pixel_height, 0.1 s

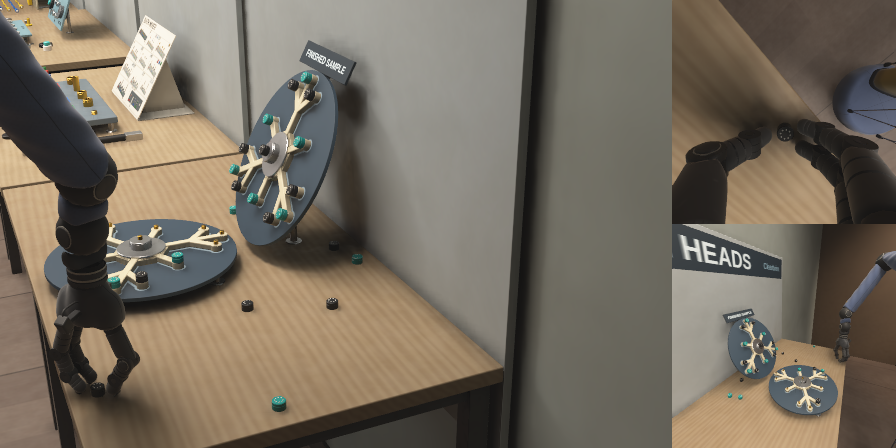R -395 796 1269, -3 100 2, -93 -3 36, 31, tips 0 -27 177, 15 26 178, -15 26 178. Base. Camera 822, -1 39 92, 100 2 0

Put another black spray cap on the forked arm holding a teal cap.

R098383017500500500501t500500500i500500500m500500500 B500500500
